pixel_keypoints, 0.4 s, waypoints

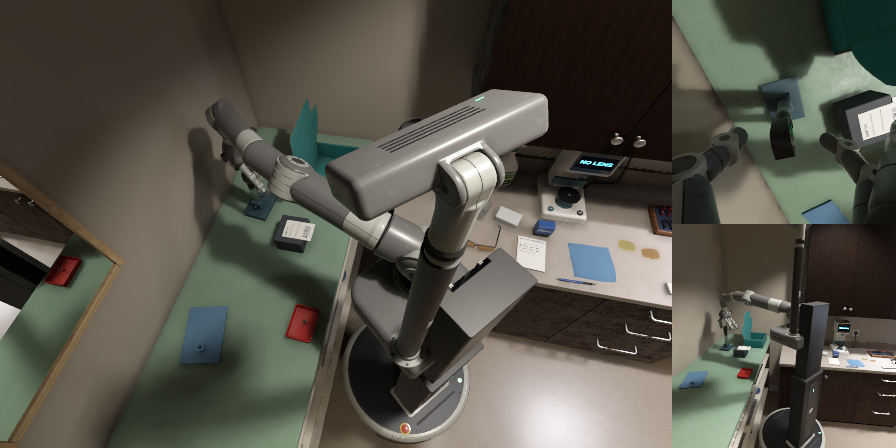R -337 -193 1419, 7 53 84, 79 49 -37, 89, tips 0 -57 176, 30 123 158, 0 55 178, -30 125 157. Base. Camera 2153, -7 -53 -85

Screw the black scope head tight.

R397372451394397456419417456t500499500i500501498m500500500r500499501 B500500500
